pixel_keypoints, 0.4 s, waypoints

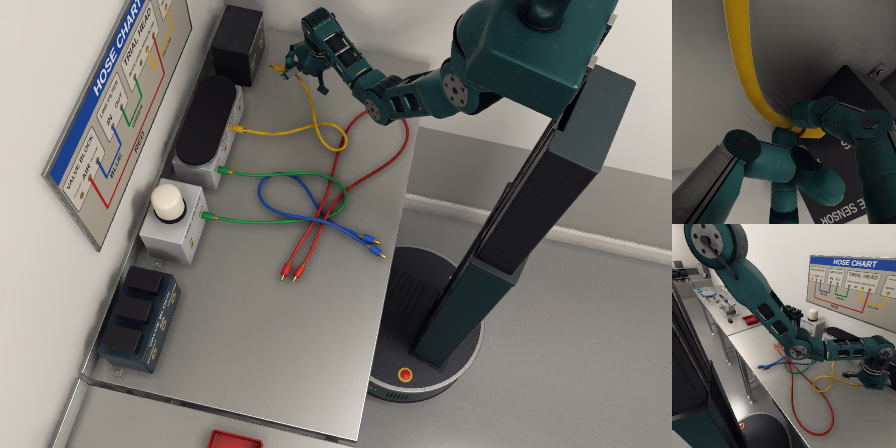R -123 -412 1722, -59 13 79, -78 -34 -53, 20, tips 0 30 106, 11 7 150, -10 6 149. Base. Camera 1440, 5 -43 -90

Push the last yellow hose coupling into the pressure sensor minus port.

R466248502447276501440269506t500500500i488493493m516490488
